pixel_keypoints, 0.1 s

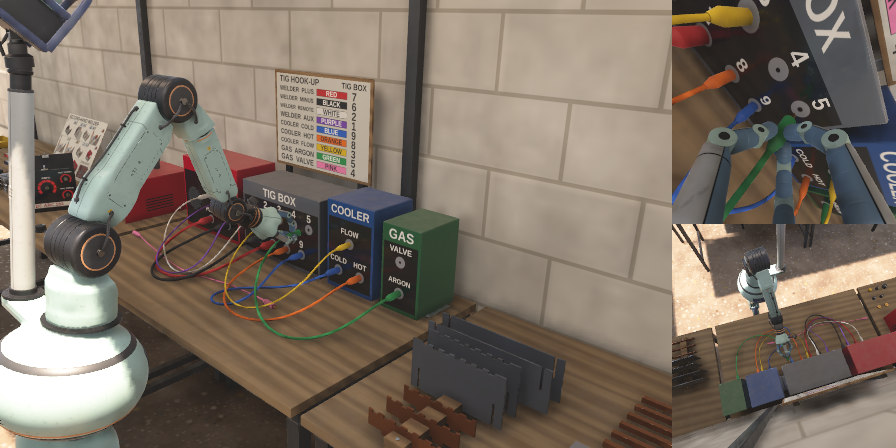R -133 25 1825, 60 27 75, 80 -26 -54, 12, tips 0 -17 145, 9 3 143, -14 8 145. Base. Camera 782, 1 -94 -33

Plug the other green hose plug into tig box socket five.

R427494502453512500458509504t499511494i503500501m511486492 B500500500
